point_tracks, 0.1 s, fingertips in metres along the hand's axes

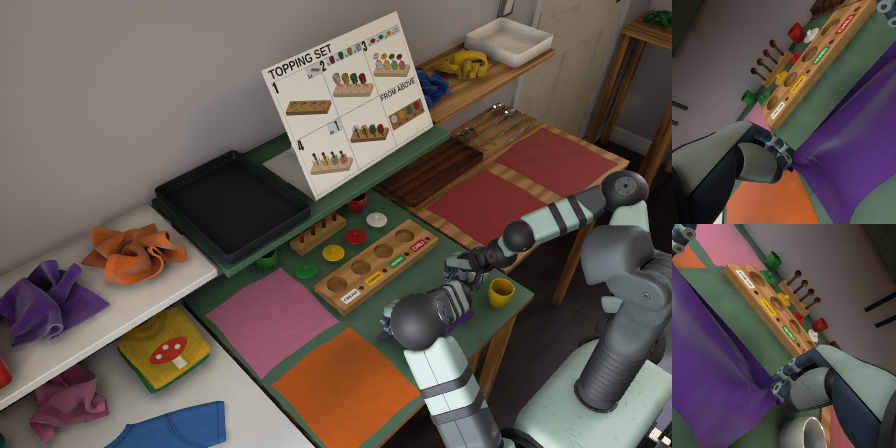R 302 151 1421, 1 73 68, -67 -50 54, 0, tips 14 37 102, 18 49 106, 3 48 105, -11 42 102. L 150 248 1321, 2 73 68, 68 49 -55, 0, tips 16 -47 98, 17 -53 106, 4 -43 102, -10 -44 102. Base. Camera 1165, -1 -73 -69
0: (459.5, 249.1, 1.339)
1: (455.9, 284.0, 1.416)
2: (449.7, 279.7, 1.427)
3 thumb: (0.014, 0.037, 0.102)
4 index: (0.018, 0.049, 0.106)
5 middle: (0.003, 0.048, 0.105)
6 ring: (-0.011, 0.042, 0.102)
10: (401.3, 294.4, 1.239)
11: (401.1, 329.5, 1.315)
12: (394.8, 324.6, 1.326)
13 thumb: (0.016, -0.047, 0.098)
14 index: (0.017, -0.053, 0.106)
15 middle: (0.004, -0.043, 0.102)
16 ring: (-0.010, -0.044, 0.102)
base: (0.000, 0.000, 0.000)

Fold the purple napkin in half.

0: (460.6, 242.8, 1.326)
1: (456.9, 278.4, 1.403)
2: (450.7, 274.1, 1.414)
3 thumb: (0.018, 0.064, 0.085)
4 index: (0.016, 0.023, 0.093)
5 middle: (0.004, 0.038, 0.100)
6 ring: (-0.011, 0.041, 0.102)
10: (401.9, 288.5, 1.225)
11: (401.6, 324.4, 1.301)
12: (395.3, 319.4, 1.312)
13 thumb: (0.017, -0.065, 0.087)
14 index: (0.017, -0.028, 0.095)
15 middle: (0.004, -0.040, 0.101)
16 ring: (-0.010, -0.043, 0.102)
